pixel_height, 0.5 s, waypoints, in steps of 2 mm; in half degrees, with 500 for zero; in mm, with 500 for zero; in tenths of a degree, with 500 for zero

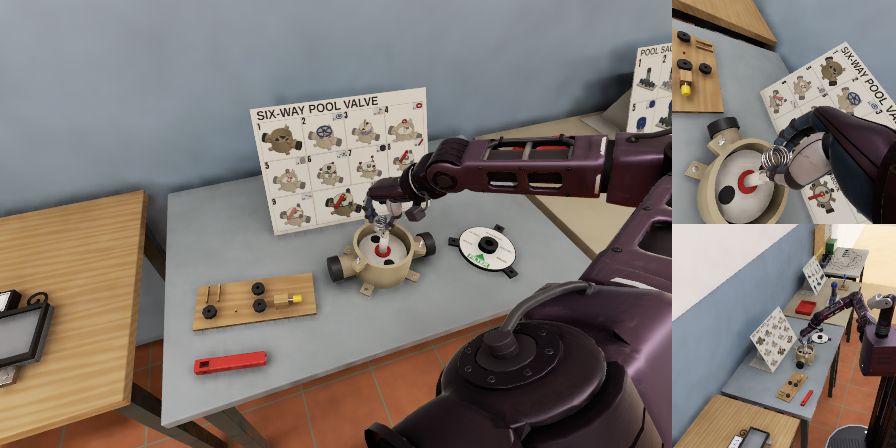R 87 478 435, 0 100 0, -77 0 64, 22, tips 13 21 104, 20 55 105, 5 55 105, -8 35 47, -18 35 43. Base. Camera 1456, 0 75 67, 100 0 0

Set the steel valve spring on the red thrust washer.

R387218488500504499485t501512497i499492498m500494498r500499501l500500500 B500500500
